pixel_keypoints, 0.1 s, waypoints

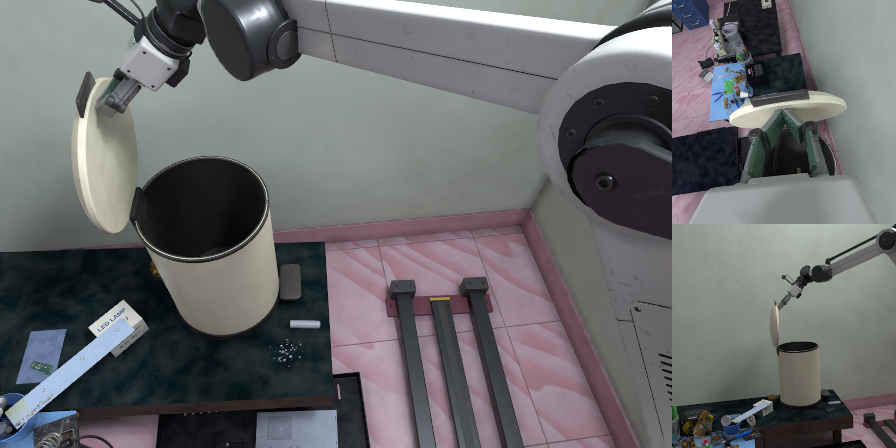R -335 -172 710, -73 44 52, -6 -81 58, 0. Camera 1315, 3 -59 -81

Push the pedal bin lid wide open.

R301245494257330493261313497
